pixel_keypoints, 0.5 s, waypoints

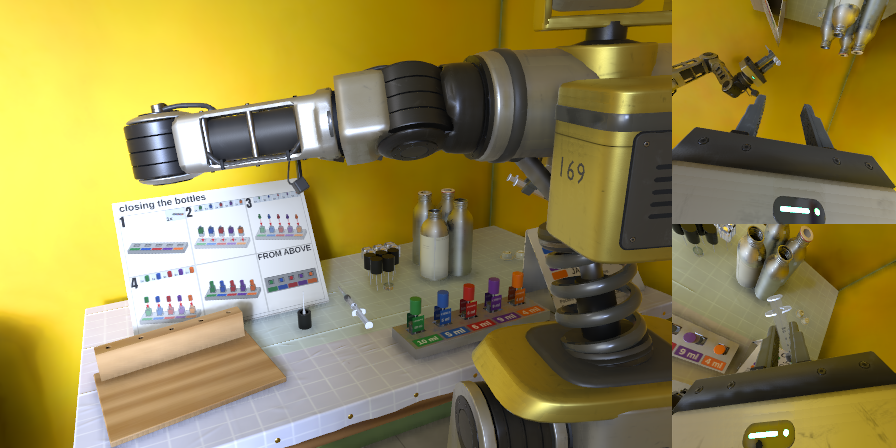R 413 -83 1093, -21 50 84, 39 -75 54, 15. L 65 -139 984, 91 10 40, -36 -28 89, 50. Base. Camera 1293, -4 -95 -31

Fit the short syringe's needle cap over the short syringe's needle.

R685409586665477565665468560 L475375500 B500500500
